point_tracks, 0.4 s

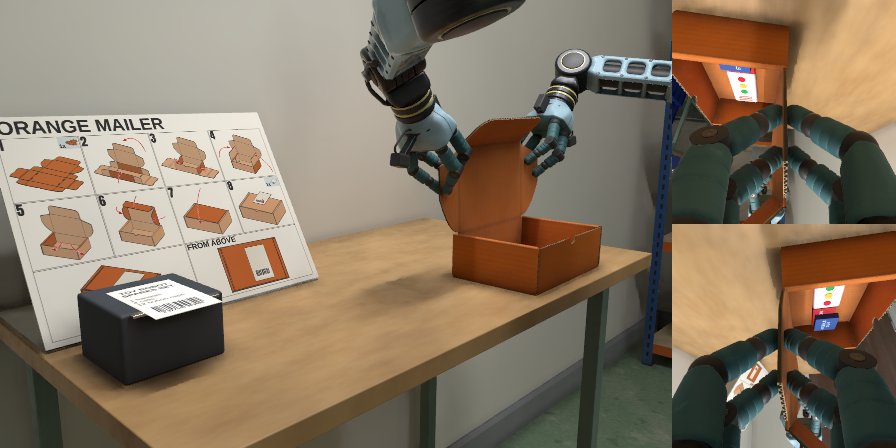R 359 -111 1123, -47 84 -27, 63 10 -77, 0, tips 19 -8 131, 19 6 131, -19 7 130, -19 -6 130. L 170 -71 933, 43 66 62, -78 -7 62, 0, tips 19 7 130, 19 -6 131, -19 -6 130, -19 7 131. Base. Camera 1057, -1 -98 -19
0: (552.9, 112.0, 1.156)
1: (524.3, 163.1, 1.131)
2: (533.8, 163.3, 1.115)
3: (0.019, -0.008, 0.131)
4: (0.019, 0.006, 0.131)
5: (-0.019, 0.007, 0.130)
6: (-0.019, -0.006, 0.130)
10: (418.5, 117.1, 0.859)
11: (439.9, 176.7, 0.939)
12: (451.5, 177.0, 0.927)
13: (0.019, 0.007, 0.130)
14: (0.019, -0.006, 0.131)
15: (-0.019, -0.006, 0.130)
16: (-0.019, 0.007, 0.131)
base: (0.000, 0.000, 0.000)

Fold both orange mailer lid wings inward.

0: (565.6, 111.6, 1.132)
1: (529.6, 163.4, 1.123)
2: (537.6, 163.8, 1.105)
3: (0.019, 0.020, 0.112)
4: (0.019, -0.034, 0.097)
5: (-0.019, -0.032, 0.098)
6: (-0.019, 0.032, 0.099)
10: (436.5, 116.5, 0.846)
11: (444.9, 176.9, 0.933)
12: (457.8, 177.0, 0.925)
13: (0.019, -0.021, 0.112)
14: (0.019, 0.034, 0.097)
15: (-0.019, 0.032, 0.099)
16: (-0.019, -0.033, 0.098)
